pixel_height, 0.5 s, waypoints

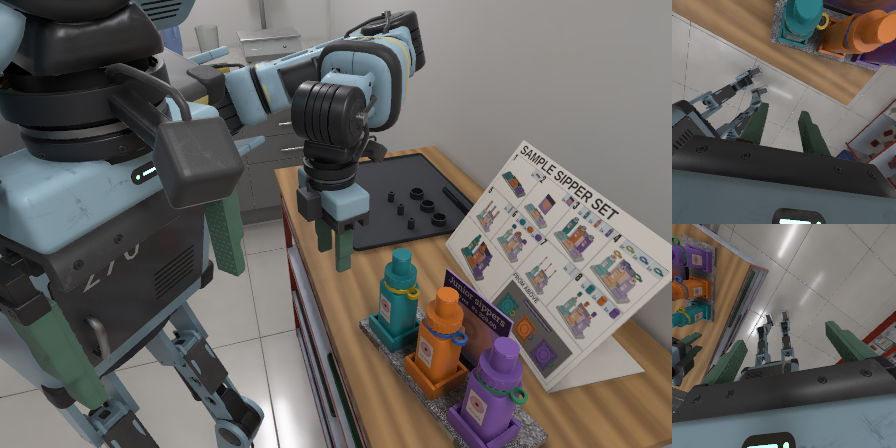R -113 200 193, 0 100 0, -48 0 -88, 110. L -13 389 484, 0 100 -1, 50 0 -87, 43. Base. Camera 658, -1 57 82, 100 2 0

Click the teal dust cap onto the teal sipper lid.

R167310458 L332252269500500500500 B500500500
